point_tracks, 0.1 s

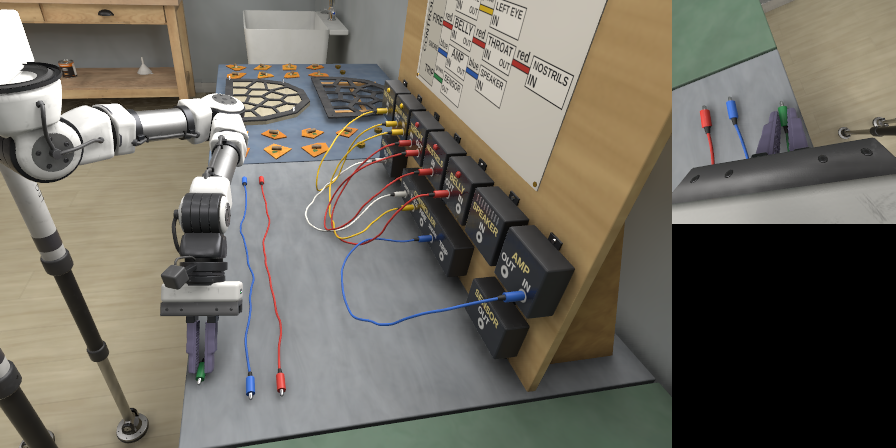R -200 208 653, 0 100 -8, -100 -1 -6, 12. Base. Camera 574, 5 -81 -58
0: (202.5, 281.6, 0.662)
1: (211.4, 362.6, 0.654)
2: (189.8, 362.9, 0.652)
base: (0.000, 0.000, 0.000)

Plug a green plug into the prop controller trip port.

0: (202.5, 275.7, 0.656)
1: (208.1, 357.3, 0.648)
2: (194.1, 357.6, 0.647)
